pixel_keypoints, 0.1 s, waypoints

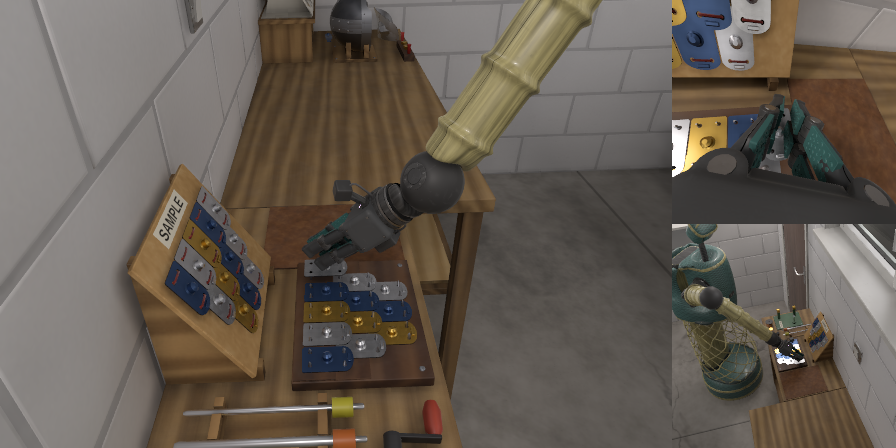R -24 44 823, -67 44 59, 33 -54 77, 12. Base. Camera 571, -2 -82 -57

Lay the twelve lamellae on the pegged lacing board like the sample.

R537492501482544507487534496 B500500500
